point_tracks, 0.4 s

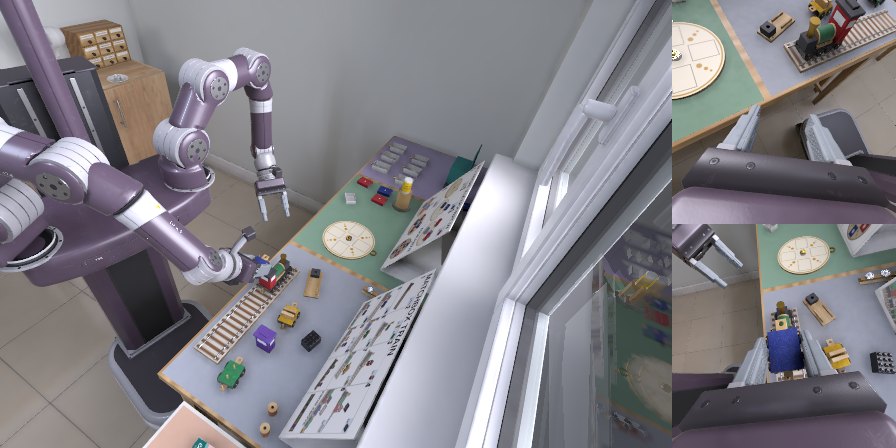R -206 107 939, 29 10 95, 86 40 -31, 47. L -201 -28 1205, 20 98 5, -92 20 -34, 64. Base. Camera 891, 9 -73 -68
0: (230.1, 264.1, 0.825)
1: (246.3, 258.3, 0.950)
2: (266.5, 269.4, 0.929)
10: (267.6, 179.2, 1.199)
11: (262.6, 217.0, 1.191)
12: (287.1, 212.1, 1.219)
base: (0.000, 0.000, 0.000)

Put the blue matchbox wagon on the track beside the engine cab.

0: (231.0, 263.8, 0.827)
1: (247.6, 258.5, 0.950)
2: (266.5, 268.9, 0.931)
10: (268.1, 179.3, 1.201)
11: (263.1, 217.0, 1.192)
12: (287.5, 212.1, 1.221)
base: (-0.001, -0.011, -0.006)
